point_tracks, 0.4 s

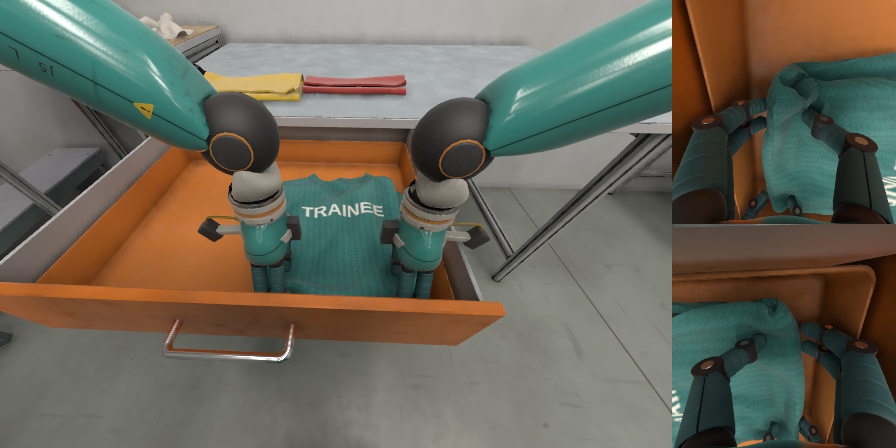R 103 96 364, -1 73 69, -3 69 -73, 37, tips 0 -28 145, 12 27 146, -12 27 147. L -87 90 367, 0 73 69, 2 -69 73, 37, tips 0 28 145, 12 -25 146, -12 -26 146. Base. Head 0 49. Camera 380, 0 -66 -75
0: (417.9, 230.4, 0.282)
1: (395.4, 267.6, 0.385)
2: (401.4, 298.7, 0.344)
3: (0.000, -0.028, 0.145)
4: (0.012, 0.027, 0.146)
5: (-0.012, 0.027, 0.147)
10: (265.8, 225.2, 0.284)
11: (284.8, 263.7, 0.388)
12: (278.3, 293.7, 0.346)
13: (0.000, 0.028, 0.145)
14: (0.012, -0.025, 0.146)
15: (-0.012, -0.026, 0.146)
base: (0.000, 0.000, 0.000)
head: (0.000, 0.849)

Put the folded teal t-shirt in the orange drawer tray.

0: (417.2, 229.6, 0.284)
1: (395.4, 269.6, 0.384)
2: (401.7, 299.6, 0.342)
10: (266.1, 224.9, 0.285)
11: (283.8, 269.6, 0.380)
12: (278.6, 291.3, 0.349)
13: (0.000, 0.018, 0.143)
14: (0.012, -0.017, 0.145)
15: (-0.012, -0.017, 0.145)
